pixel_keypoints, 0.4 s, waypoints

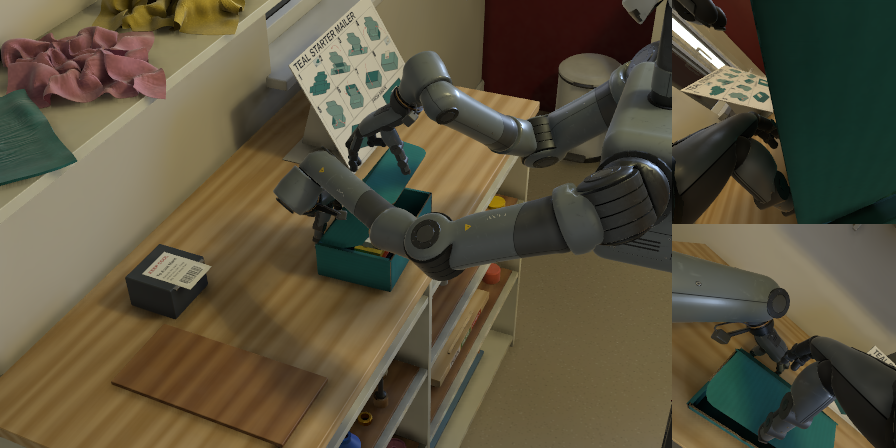R 86 -116 1851, 12 81 57, -91 -13 39, 88, tips 17 -6 124, 28 99 125, 6 99 125, -13 40 67. L -21 6 1985, 2 70 72, -31 69 -66, 79, tips 17 1 123, 28 -94 125, 6 -94 124, -13 -41 67. Base. Camera 1248, -5 -80 -60

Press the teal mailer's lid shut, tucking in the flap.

R505328516553399500505413511t500500500i500501500m500501500r500500500 L487441500482526501496480499t500500500i500499500m500500500r500500500 B500500500
